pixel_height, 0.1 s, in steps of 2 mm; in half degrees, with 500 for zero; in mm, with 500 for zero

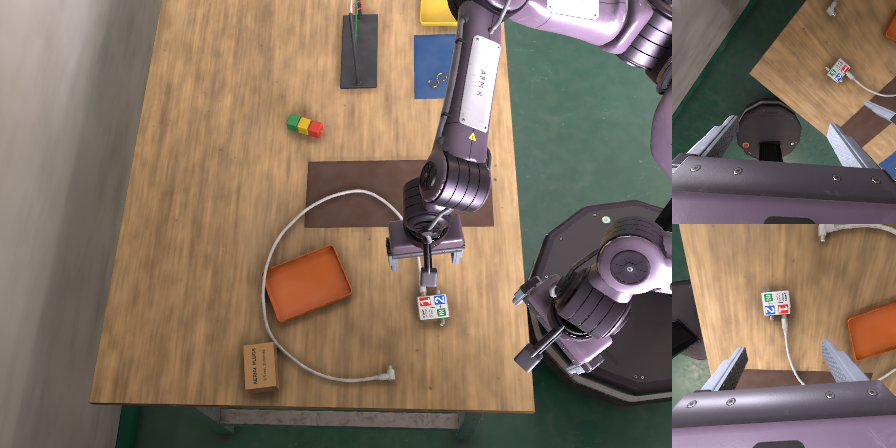R 43 1116 451, 0 100 0, -100 0 -9, 92. L 209 1015 292, -7 99 13, -57 -14 81, 110. Camera 2024, -9 90 42, 100 10 0

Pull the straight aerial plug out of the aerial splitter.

R423264442500500500468 L529330493521503511463
